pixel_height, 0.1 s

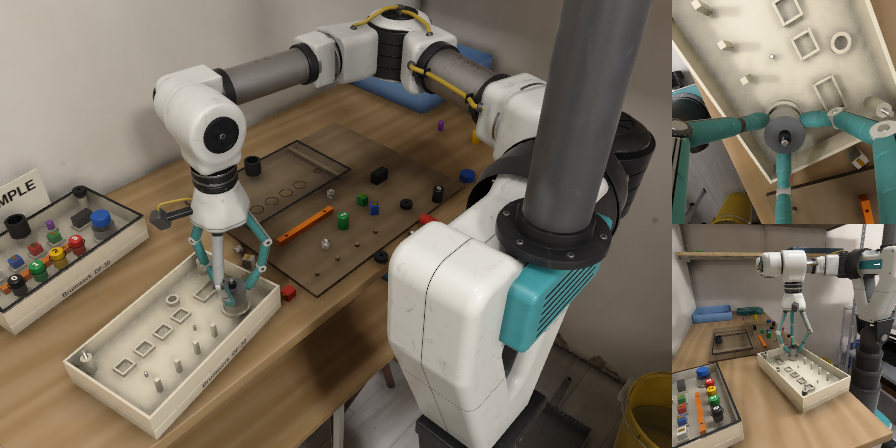R -158 645 618, 0 100 0, 2 0 100, 35, tips 0 -23 199, 21 12 199, -21 12 199. Base. Camera 711, 0 64 77, 100 0 0

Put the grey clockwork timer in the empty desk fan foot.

R232291060499500501485t500507498i488495496m512495496 B500500500
